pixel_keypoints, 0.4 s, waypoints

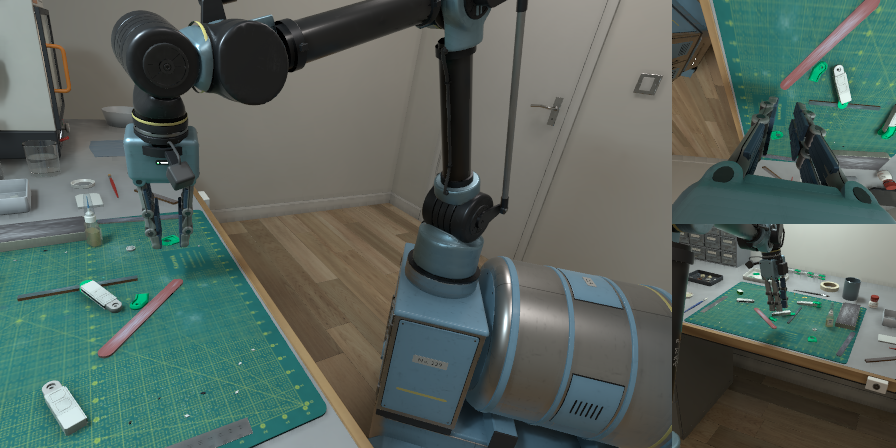R -253 7 570, -20 78 59, -92 5 -38, 25. Camera 371, 12 -90 -41

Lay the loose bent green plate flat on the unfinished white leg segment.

R301458506326553505293555507
